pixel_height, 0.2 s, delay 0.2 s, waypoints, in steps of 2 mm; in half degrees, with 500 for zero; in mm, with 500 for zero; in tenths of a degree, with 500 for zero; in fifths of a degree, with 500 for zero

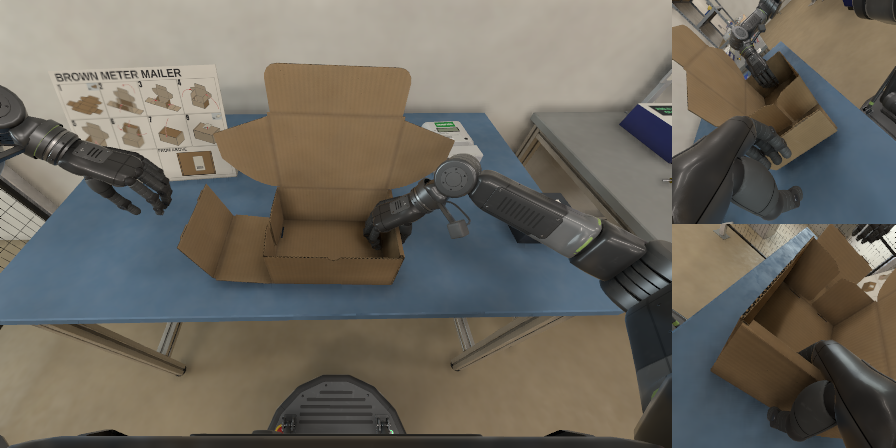R 119 504 346, 3 100 2, -100 3 0, 26, tips 15 26 124, 21 67 125, 4 67 125, -13 68 122, -28 70 109. L -368 376 341, 10 99 0, -99 10 -1, 36, tips 15 -22 124, 21 -72 125, 4 -72 125, -13 -72 121, -27 -74 109. Base. Head 0 50. Camera 1403, 0 78 63, 100 0 0

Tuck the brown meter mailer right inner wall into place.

R385246445497500501501t500500500i500501500m500500500r500500500l501500500 L138208512500500501499t500500500i500500500m500500500l500500500 B500500500 E503498
